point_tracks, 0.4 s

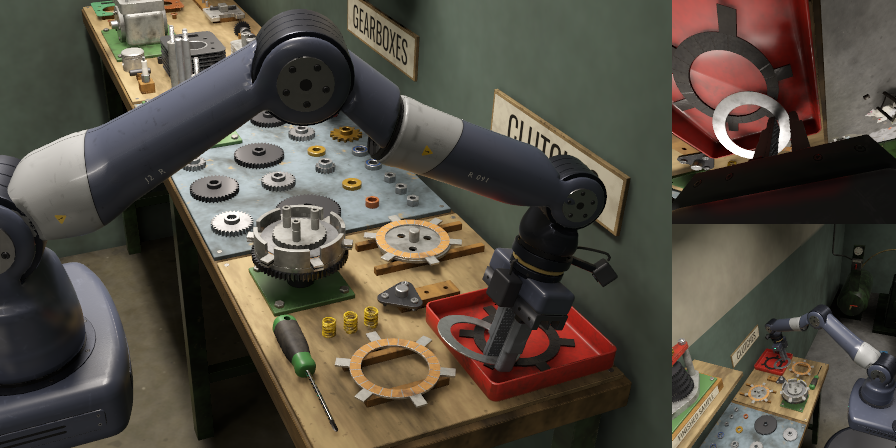R 201 161 1078, -27 88 39, 37 47 -80, 18. Base. Camera 715, 0 -86 -51
0: (533.7, 269.7, 1.031)
1: (491.0, 345.0, 1.093)
2: (506.9, 363.0, 1.063)
base: (0.000, 0.000, 0.000)

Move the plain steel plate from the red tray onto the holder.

0: (535.8, 252.4, 1.019)
1: (493.9, 331.2, 1.078)
2: (506.9, 345.5, 1.054)
